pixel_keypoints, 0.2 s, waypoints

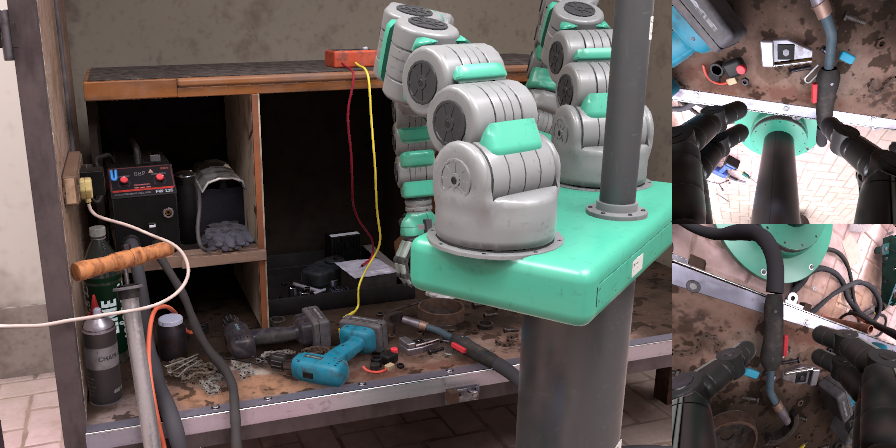R 364 148 1679, -24 96 -11, -70 -25 -67, 50, tips 0 -34 146, 12 33 147, -12 33 147. L 200 118 1690, 9 99 11, 92 -13 37, 65, tips 0 42 146, 12 -40 147, -12 -40 147. Camera 1164, -2 -96 -27

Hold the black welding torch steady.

R680559494674640499652629499t500500500i500500500m500500500 L610535522632607518601616511t500500500i500500500m500500500
